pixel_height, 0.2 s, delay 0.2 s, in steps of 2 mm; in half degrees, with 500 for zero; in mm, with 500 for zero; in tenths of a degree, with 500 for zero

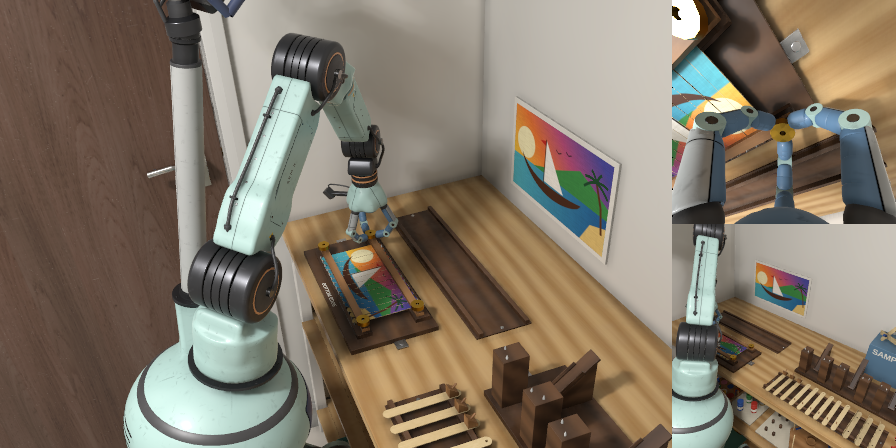R -6 877 1312, 1 100 0, 73 -1 69, 22, tips 0 -19 132, 17 4 131, -17 11 132. Base. Camera 1691, -5 54 84, 100 10 0

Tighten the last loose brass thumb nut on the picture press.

R368224424500499500519t500491500i509510501m494503500 B500500500
